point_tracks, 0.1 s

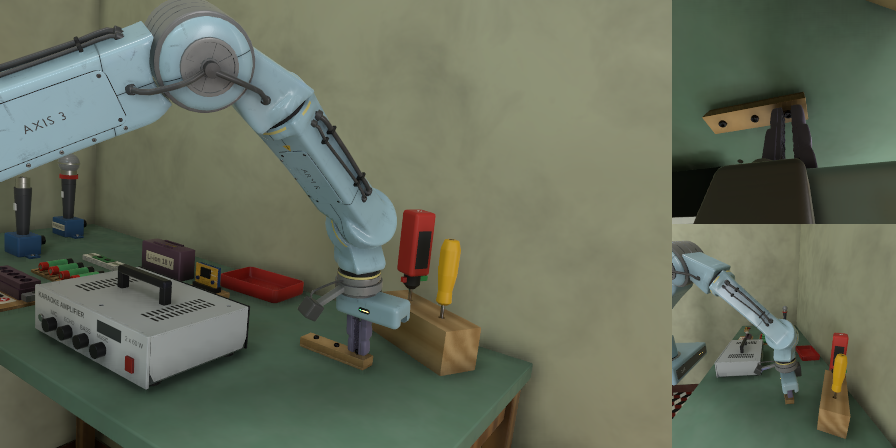R 31 181 829, -2 96 28, 81 18 -56, 8. Base. Camera 352, 10 -98 -18
0: (358.2, 268.3, 0.795)
1: (348.1, 339.6, 0.837)
2: (363.3, 345.1, 0.821)
base: (0.000, 0.000, 0.000)

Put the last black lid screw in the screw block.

0: (357.9, 270.1, 0.796)
1: (348.7, 341.5, 0.837)
2: (362.5, 346.6, 0.823)
